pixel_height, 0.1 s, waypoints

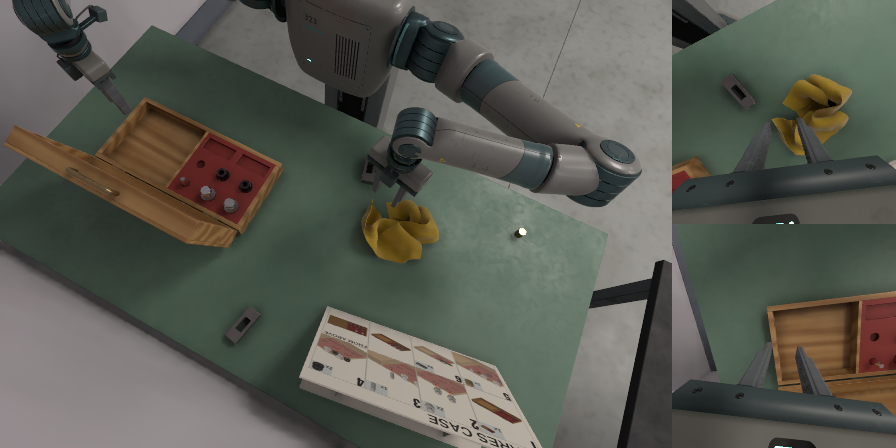R -514 772 590, 0 100 0, 74 0 -67, 44. L 156 795 361, -1 100 0, 75 1 -67, 48. Base. Camera 900, 4 94 33, 100 -4 0

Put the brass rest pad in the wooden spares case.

R118101127500500501500 L421199105500500499503 B500500500
